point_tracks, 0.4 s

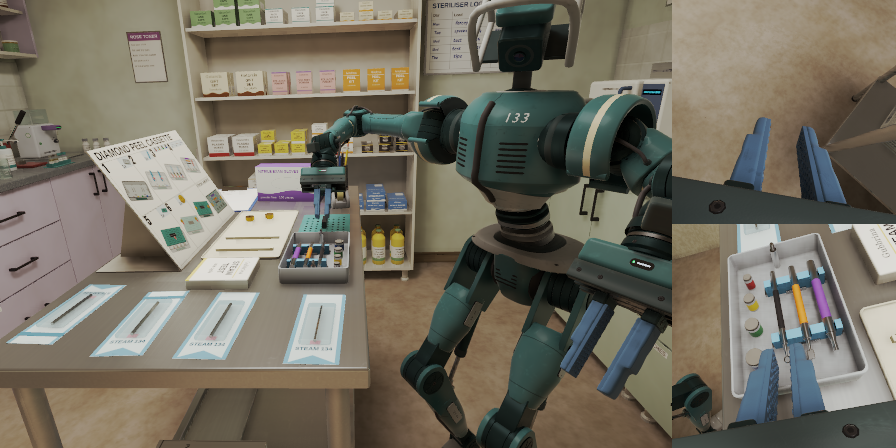R -33 -27 959, -2 87 -50, -100 2 6, 12. L 238 138 373, -53 84 -5, -48 -26 84, 24. Base. Camera 367, -3 -95 -32
0: (322.8, 171.2, 1.018)
1: (327.8, 211.5, 0.958)
2: (314.6, 211.7, 0.960)
10: (655.2, 261.8, 0.379)
11: (568.4, 358.8, 0.391)
12: (616.5, 385.6, 0.354)
base: (0.000, 0.000, 0.000)

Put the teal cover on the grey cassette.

0: (323.9, 167.0, 1.107)
1: (328.9, 204.3, 1.049)
2: (316.9, 204.6, 1.051)
10: (655.0, 261.7, 0.379)
11: (568.4, 358.7, 0.391)
12: (616.6, 385.5, 0.354)
